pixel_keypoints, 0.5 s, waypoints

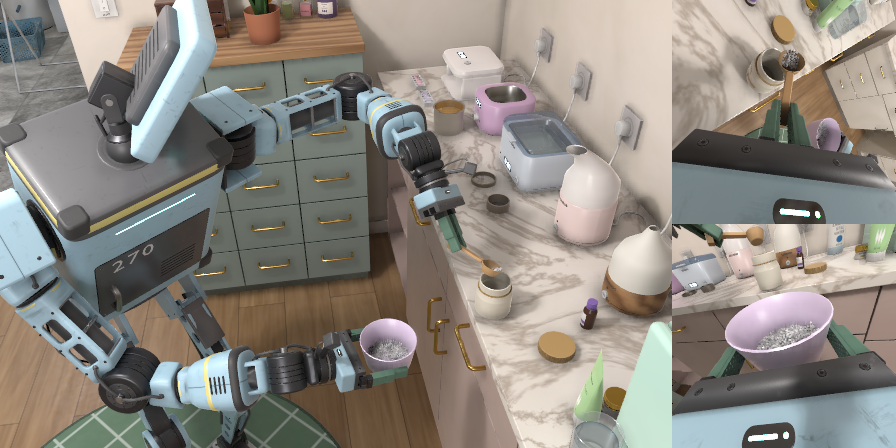R 106 249 1206, 95 -12 30, 31 55 -77, 100. L 246 42 1249, 36 93 -11, -61 15 -77, 11. Camera 1792, -6 -79 -60

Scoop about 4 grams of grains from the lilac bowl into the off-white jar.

R495705500541658498564720502 L613438505621522498625524497
